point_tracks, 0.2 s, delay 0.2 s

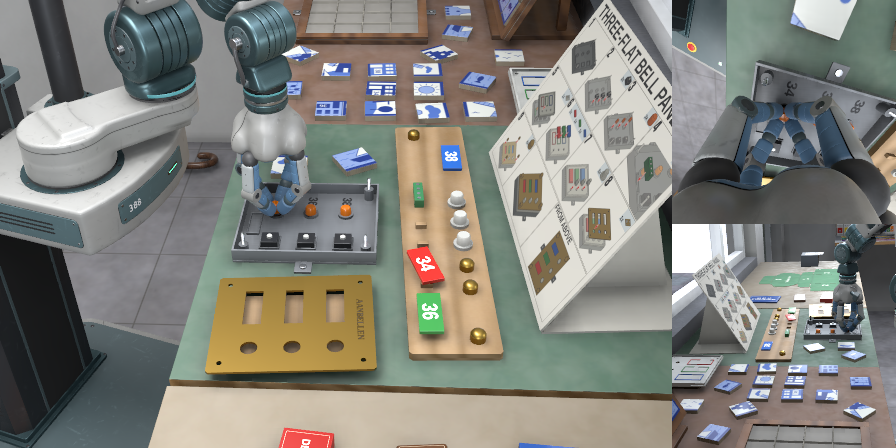R -90 -35 1223, 3 80 59, 83 31 -46, 10, tips 0 -15 157, 15 0 157, 0 14 157, -14 0 157. Base. Camera 725, -3 -80 -59
0: (267.8, 128.1, 1.152)
1: (265.8, 196.0, 1.230)
2: (282.2, 202.1, 1.216)
3: (0.000, -0.015, 0.157)
4: (0.015, 0.000, 0.157)
5: (0.000, 0.014, 0.157)
6: (-0.014, 0.000, 0.157)
base: (0.000, 0.000, 0.000)

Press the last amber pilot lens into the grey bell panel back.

0: (268.4, 132.4, 1.157)
1: (269.2, 200.8, 1.232)
2: (280.0, 204.9, 1.223)
3: (0.000, -0.008, 0.153)
4: (0.003, 0.000, 0.151)
5: (-0.001, 0.001, 0.150)
6: (-0.002, 0.000, 0.151)
